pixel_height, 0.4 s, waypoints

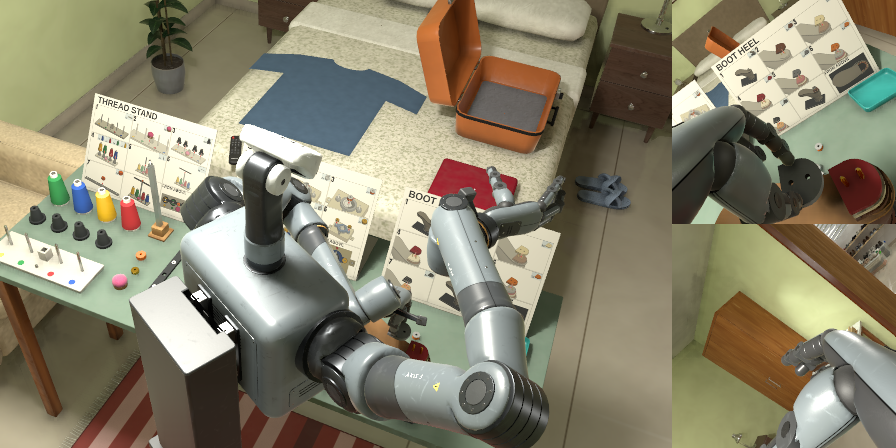R 383 788 972, 25 -4 97, 97 2 -25, 96, tips 17 -13 122, 29 106 123, 6 107 125, -18 107 121. L 212 1252 1008, 7 100 -2, -33 0 -95, 14, tips 15 -28 123, 26 -72 125, 6 -45 64, -13 -42 56. Base. Camera 1498, 4 69 73, 100 -6 0

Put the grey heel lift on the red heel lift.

R524179711 L402327244498496497486t503486496i499513497m500500500r500501501 B500500500
